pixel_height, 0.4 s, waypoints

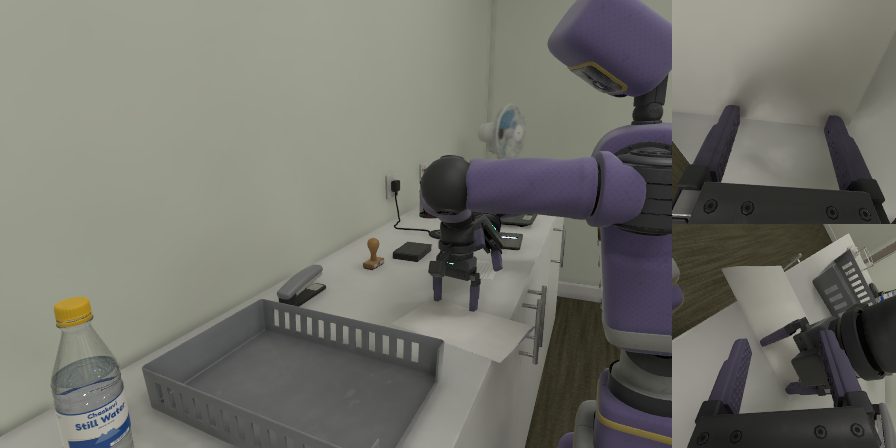R 300 290 851, -21 33 -92, -61 -78 -14, 55. L 225 372 821, 0 100 0, -73 0 68, 68. Camera 387, -1 24 97, 100 4 0

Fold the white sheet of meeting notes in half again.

R510271071534493540500 L454299014500475500500
